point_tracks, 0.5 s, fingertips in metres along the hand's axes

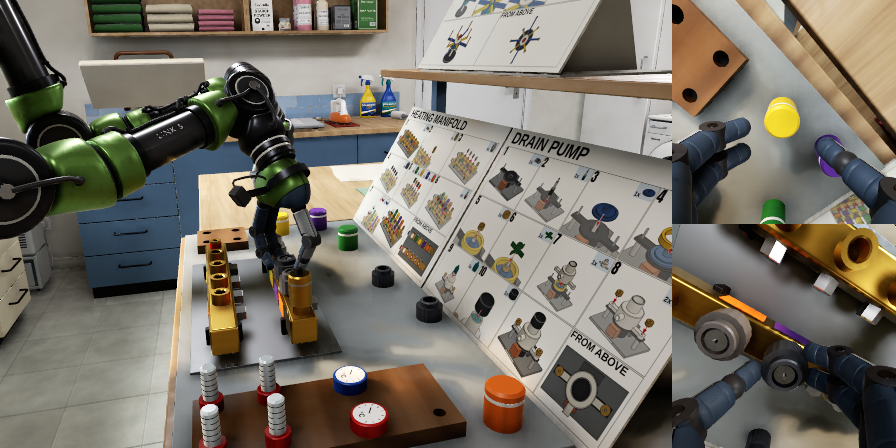R -73 55 795, 3 95 30, -76 -17 63, 33, tips 0 -26 145, 12 24 146, -12 24 147. L -123 -71 1147, 2 95 30, 58 -26 77, 54, tips 0 36 145, 12 -35 146, -12 -35 146. Base. Camera 377, -2 -95 -30
0: (281.2, 180.9, 0.759)
1: (298.5, 263.7, 0.778)
2: (273.5, 256.0, 0.811)
3 thumb: (0.000, -0.026, 0.145)
4 index: (0.012, 0.024, 0.146)
5 middle: (-0.012, 0.024, 0.147)
10: (274.3, 133.9, 1.112)
11: (288.6, 186.5, 1.176)
12: (265.9, 193.6, 1.119)
13 thumb: (0.000, 0.036, 0.145)
14 index: (0.012, -0.035, 0.146)
15 middle: (-0.012, -0.035, 0.146)
base: (0.000, 0.000, 0.000)

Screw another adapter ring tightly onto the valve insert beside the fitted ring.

0: (281.7, 181.3, 0.760)
1: (302.8, 257.2, 0.806)
2: (268.0, 263.0, 0.786)
5 middle: (-0.012, 0.024, 0.146)
10: (274.3, 133.8, 1.111)
11: (288.7, 186.5, 1.175)
12: (265.9, 193.6, 1.118)
13 thumb: (0.000, 0.035, 0.145)
